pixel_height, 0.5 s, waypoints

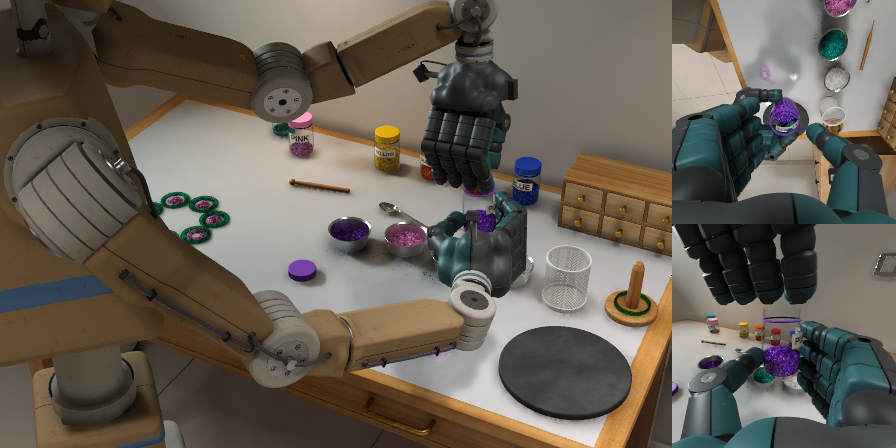R 227 993 1434, 19 4 98, 98 -7 -19, 49, tips 0 -42 180, 43 33 184, 14 33 184, -14 33 184, -43 33 184. L 218 894 1462, 6 98 -17, 60 10 79, 65, tips 0 47 181, 43 -44 184, 14 -44 184, -14 -44 184, -43 -44 184. Camera 1228, -1 57 82, 100 2 0

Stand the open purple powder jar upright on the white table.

R480222235500500500485t500528492i500486496m500486496r500486496l500487496 L476177310503503501499t500500500i500500500m500499500r500499500l500500500
